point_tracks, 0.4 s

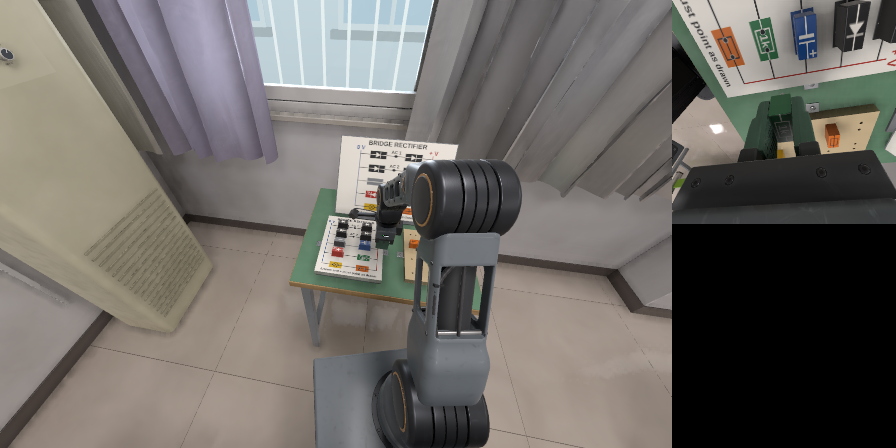R 148 58 771, 0 68 73, 17 -72 67, 18. Base. Camera 1529, 0 -68 -73
0: (386.9, 214.6, 0.683)
1: (380.9, 245.8, 0.758)
2: (381.3, 236.6, 0.784)
base: (0.000, 0.000, 0.000)

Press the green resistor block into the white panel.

0: (367.6, 223.7, 0.705)
1: (363.5, 252.1, 0.783)
2: (364.2, 245.1, 0.803)
